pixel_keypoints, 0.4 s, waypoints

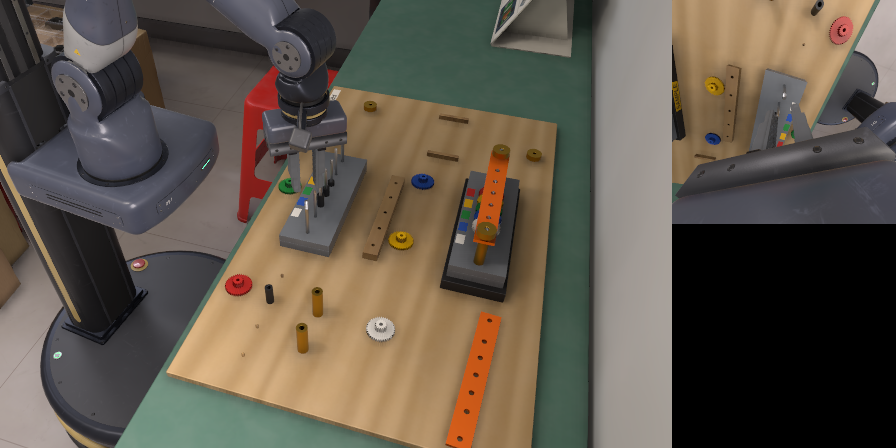R -44 -66 907, -1 71 70, -96 19 -20, 23. Base. Camera 1521, 0 -72 -70

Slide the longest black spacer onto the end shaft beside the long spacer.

R428478437449565443419574442
